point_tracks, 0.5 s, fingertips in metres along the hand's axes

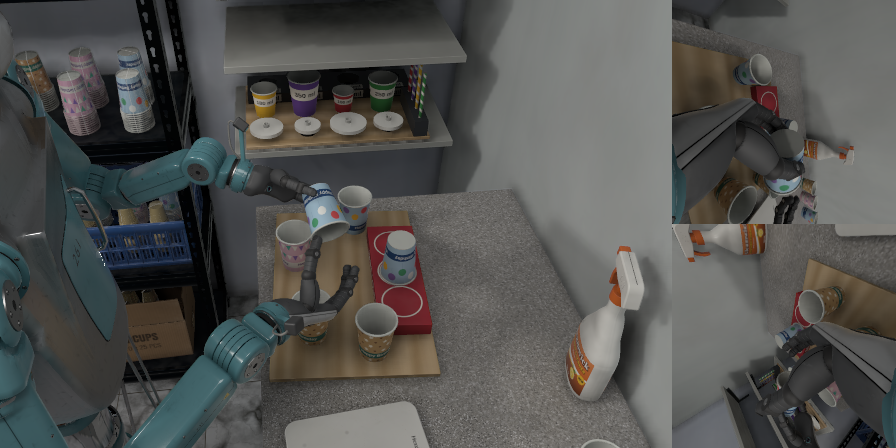R -3 56 952, 34 -87 35, 54 48 69, 88, tips 15 -4 124, 21 98 125, 4 98 125. L -30 -50 1084, 80 29 -52, -48 -21 -85, 47, tips 15 -15 125, 21 -76 125, 4 -79 126. Base. Camera 1812, 1 -74 -67
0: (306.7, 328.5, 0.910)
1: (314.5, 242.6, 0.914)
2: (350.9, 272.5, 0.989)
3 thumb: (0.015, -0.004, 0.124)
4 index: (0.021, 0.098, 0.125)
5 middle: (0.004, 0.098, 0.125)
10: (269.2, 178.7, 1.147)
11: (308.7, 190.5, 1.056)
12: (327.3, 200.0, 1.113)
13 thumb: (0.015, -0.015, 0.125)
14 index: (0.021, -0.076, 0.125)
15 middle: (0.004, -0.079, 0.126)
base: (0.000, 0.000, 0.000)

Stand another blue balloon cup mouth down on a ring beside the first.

0: (307.0, 331.0, 0.906)
1: (314.7, 244.6, 0.911)
2: (351.4, 274.7, 0.986)
3 thumb: (0.016, -0.004, 0.124)
10: (297.1, 155.6, 1.161)
11: (337.0, 188.4, 1.091)
12: (351.9, 187.8, 1.148)
13 thumb: (0.014, -0.017, 0.125)
14 index: (0.021, -0.074, 0.125)
15 middle: (0.004, -0.077, 0.125)
